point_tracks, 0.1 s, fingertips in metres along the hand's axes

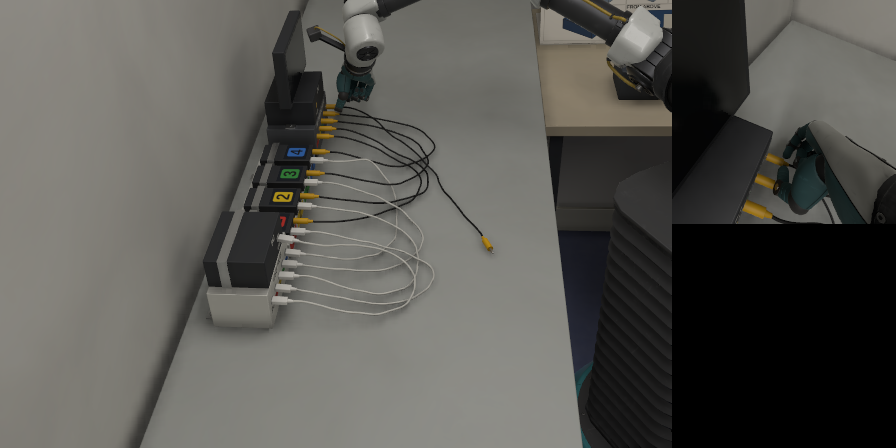R 7 -247 1823, -27 84 46, 18 -43 89, 3, tips 17 34 106, 18 61 108, 7 43 70, -11 42 60, -22 40 55. Base. Camera 1815, -8 -78 -62
0: (353.7, 58.1, 1.767)
1: (337.1, 111.2, 1.813)
2: (339.0, 108.0, 1.833)
3 thumb: (0.017, 0.034, 0.106)
4 index: (0.018, 0.061, 0.108)
5 middle: (0.007, 0.043, 0.070)
6 ring: (-0.011, 0.042, 0.060)
7 little: (-0.022, 0.040, 0.055)
base: (0.000, 0.000, 0.000)

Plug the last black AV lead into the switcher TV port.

0: (357.2, 58.3, 1.768)
1: (340.5, 111.5, 1.813)
2: (342.5, 108.1, 1.834)
5 middle: (0.006, 0.043, 0.073)
6 ring: (-0.010, 0.040, 0.064)
7 little: (-0.021, 0.039, 0.058)
